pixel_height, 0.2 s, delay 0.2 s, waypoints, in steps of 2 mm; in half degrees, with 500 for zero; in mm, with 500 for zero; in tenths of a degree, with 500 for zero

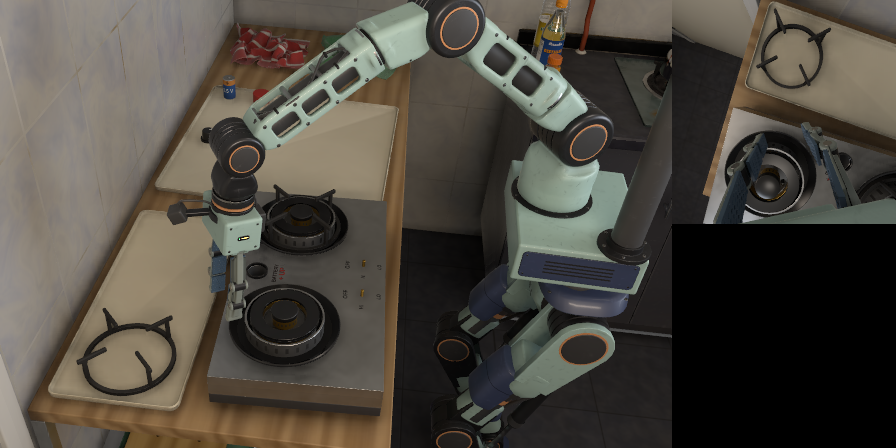R -139 838 849, -9 99 -5, -48 0 88, 61. Base. Camera 1785, 3 62 78, 100 -5 0

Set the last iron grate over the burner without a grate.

R184294469497494506465 B500500500
